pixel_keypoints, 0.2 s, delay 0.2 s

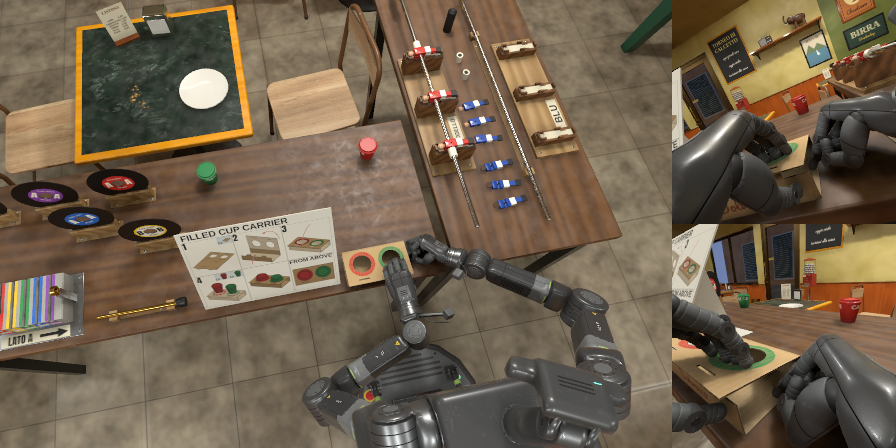R 219 100 1405, -75 35 56, -46 -89 -6, 0, tips 21 44 80, 18 46 124, 6 43 75, -10 40 66, -22 39 60. L 205 139 1351, 4 -34 94, 34 89 31, 36, tips 15 -21 124, 21 -71 126, 4 -73 126, -12 -73 122, -28 -74 109. Base. Camera 1357, 1 -36 -93

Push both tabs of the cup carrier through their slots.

R599529504569551505566543505t501501500i499500500m500500500r500500500l500500500 L570598507567575504564557504t501499500i500501500m500500500r500500500l500500500 B500500500
